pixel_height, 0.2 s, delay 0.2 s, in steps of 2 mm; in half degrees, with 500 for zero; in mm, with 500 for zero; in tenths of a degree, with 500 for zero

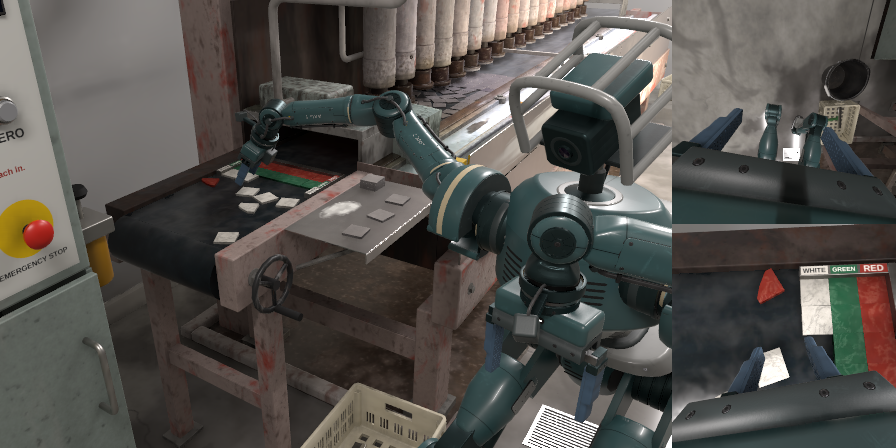R -248 593 1504, -43 86 28, 41 -10 91, 57. L 230 503 574, 0 100 0, -68 0 73, 110. Base. Camera 1433, -1 44 90, 100 2 0

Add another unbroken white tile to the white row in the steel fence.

R248179419487486494500 L535383465
